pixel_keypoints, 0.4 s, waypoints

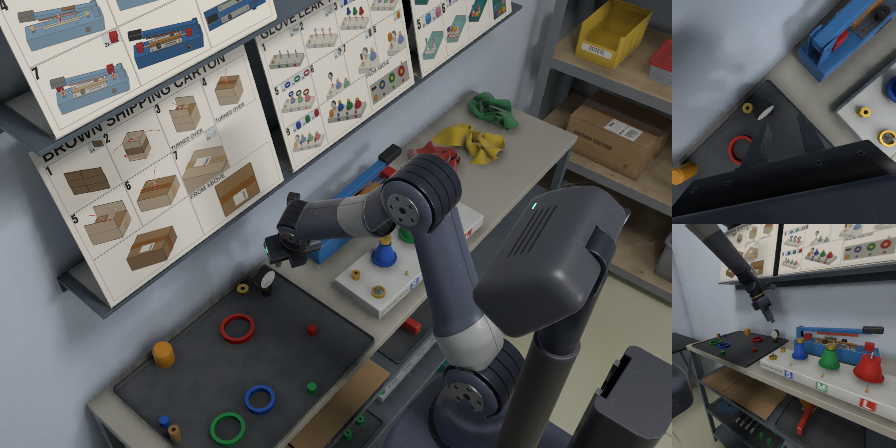R -104 75 1501, -15 35 92, 93 -27 26, 40. Base. Camera 2114, 0 -70 -71

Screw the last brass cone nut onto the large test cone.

R427535533401573519420551530 B500500500
